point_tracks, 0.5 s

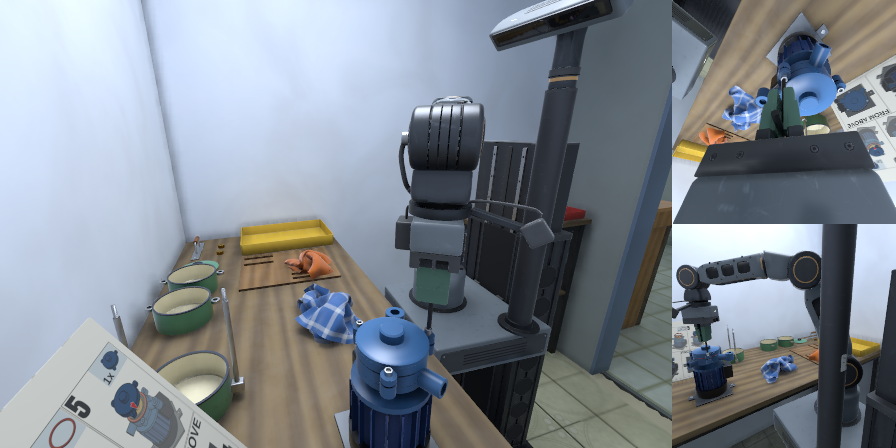R 124 85 386, 2 95 31, -34 30 -89, 5. Base. Camera 445, -2 -95 -30
0: (438.9, 197.9, 0.350)
1: (431.7, 284.6, 0.397)
2: (430.7, 294.0, 0.375)
base: (0.000, 0.000, 0.000)

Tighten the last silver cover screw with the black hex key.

0: (437.5, 202.5, 0.352)
1: (431.0, 288.9, 0.398)
2: (430.2, 297.4, 0.378)
